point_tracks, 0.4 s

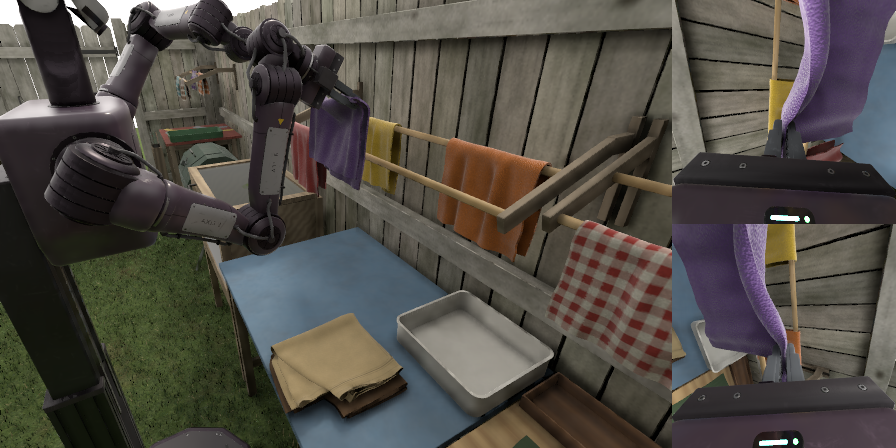R 36 -266 765, 75 29 59, 46 -87 -15, 5. L -55 -341 917, 75 29 59, -46 88 15, 5. Base. Camera 811, -1 -90 -44
0: (307.5, 70.0, 0.694)
1: (349.0, 105.7, 0.767)
2: (354.5, 94.9, 0.763)
10: (274.1, 66.0, 0.846)
11: (311.5, 96.1, 0.919)
12: (315.9, 87.0, 0.915)
base: (0.000, 0.000, 0.000)

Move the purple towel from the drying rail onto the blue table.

0: (306.3, 69.4, 0.698)
1: (347.9, 104.7, 0.770)
2: (352.9, 94.8, 0.767)
10: (273.1, 66.0, 0.850)
11: (310.6, 95.6, 0.922)
12: (314.6, 87.3, 0.919)
base: (0.008, 0.097, -0.002)
